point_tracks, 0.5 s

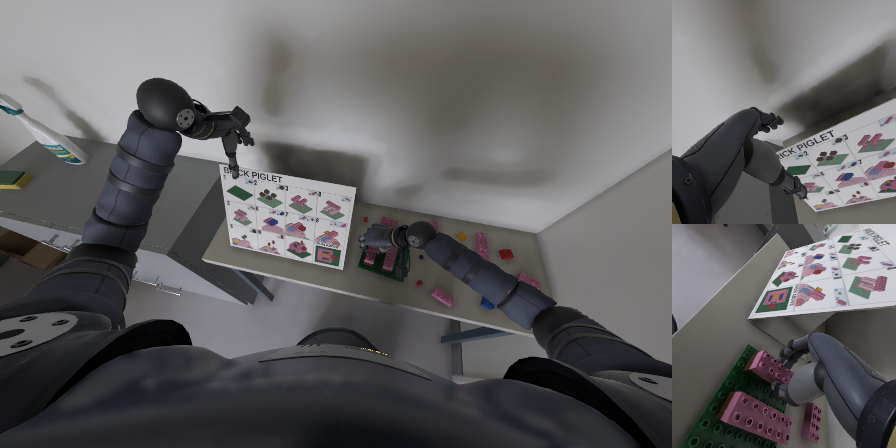R 126 84 766, 6 38 92, -93 -31 19, 25, tips 15 27 124, 24 67 125, 6 67 124, -10 43 57, -22 41 51. L -237 -170 568, 0 52 85, -9 85 -52, 96, tips 15 12 123, 21 -106 124, 4 -106 125, -13 -107 122, -28 -104 102. Base. Camera 1507, 0 -52 -85
0: (375.7, 236.0, 0.655)
1: (378.3, 249.8, 0.761)
2: (365.6, 245.5, 0.770)
3: (0.015, 0.027, 0.124)
4: (0.024, 0.067, 0.125)
5: (0.006, 0.067, 0.124)
6: (-0.010, 0.043, 0.057)
7: (-0.022, 0.041, 0.051)
10: (220.9, 111.2, 0.465)
11: (234.1, 172.8, 0.538)
12: (248.1, 140.9, 0.598)
13: (0.015, 0.012, 0.123)
14: (0.021, -0.106, 0.124)
15: (0.004, -0.106, 0.125)
16: (-0.013, -0.107, 0.122)
17: (-0.028, -0.104, 0.102)
base: (0.000, 0.000, 0.000)

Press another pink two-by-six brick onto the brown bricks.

0: (375.0, 239.2, 0.669)
1: (375.8, 251.7, 0.776)
2: (367.4, 248.9, 0.782)
3: (0.021, 0.068, 0.104)
4: (0.021, 0.045, 0.117)
5: (0.005, 0.046, 0.116)
6: (-0.010, 0.043, 0.056)
10: (221.2, 111.2, 0.467)
11: (234.3, 172.7, 0.539)
12: (248.3, 140.9, 0.599)
base: (0.000, 0.000, 0.001)
